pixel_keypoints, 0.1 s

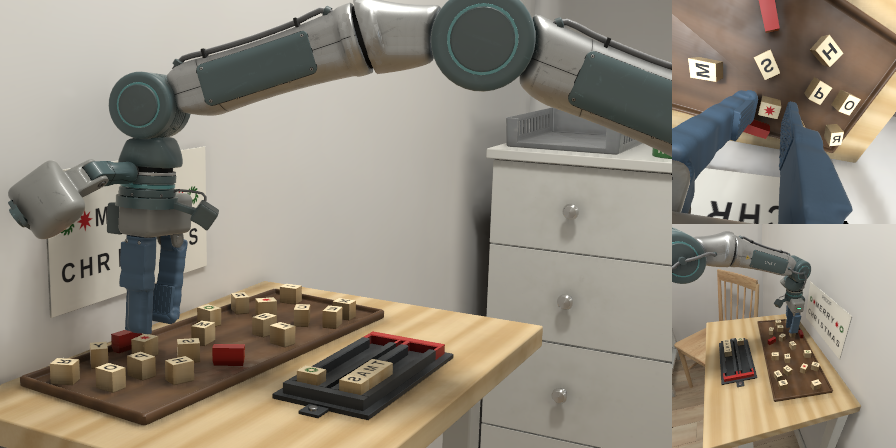R -224 113 1145, -6 99 11, -46 7 -88, 31. Camera 394, 1 -98 -20

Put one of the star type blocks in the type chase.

R311504502320651502292662502
